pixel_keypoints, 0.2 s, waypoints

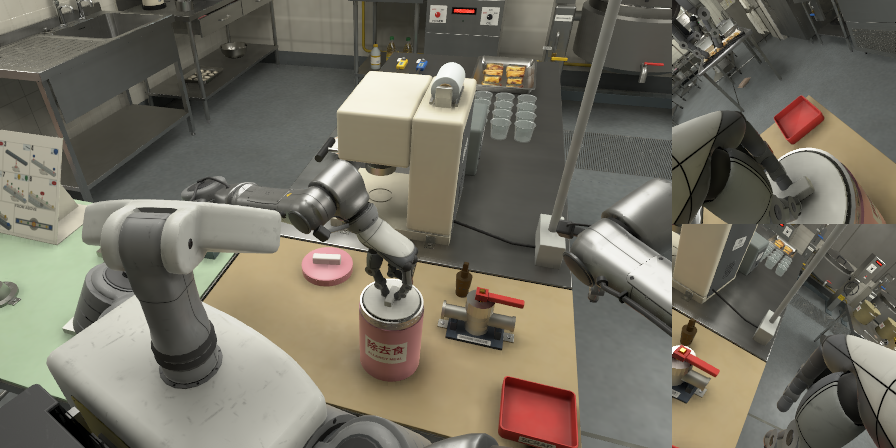R 407 96 783, 4 81 59, 44 -54 72, 11, tips 15 32 135, 16 70 136, 7 47 80, -11 44 71. L 106 130 948, 5 82 57, -91 -19 36, 0, tips 17 -39 133, 17 -63 134, 7 -49 68, -11 -46 60. Base. Camera 854, -4 -81 -59

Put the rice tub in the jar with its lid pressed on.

R779498500755600498757579502t500499500i500501499m500500500r500500500 L555535509550607508557610510t503471486i506528485m500501501r500501501 B500500500
